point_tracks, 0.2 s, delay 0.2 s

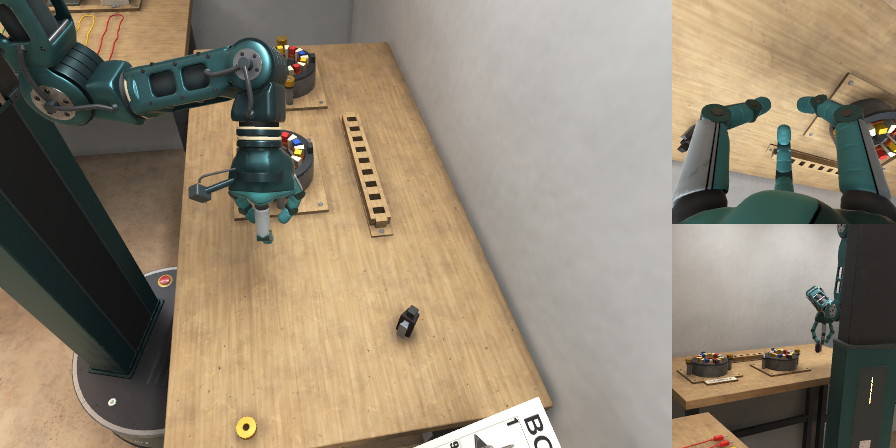R -109 -3 684, -5 61 79, -4 -79 61, 36, tips 0 -27 152, 23 13 152, -23 13 152. Base. Camera 665, 5 -62 -78
0: (260.7, 168.4, 0.590)
1: (266.3, 235.5, 0.667)
2: (268.4, 208.0, 0.701)
3: (0.000, -0.027, 0.152)
4: (0.023, 0.013, 0.152)
5: (-0.023, 0.013, 0.152)
base: (0.000, 0.000, 0.000)

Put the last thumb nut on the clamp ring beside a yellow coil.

0: (244.6, 243.9, 0.509)
1: (254.5, 311.0, 0.585)
2: (255.0, 275.4, 0.620)
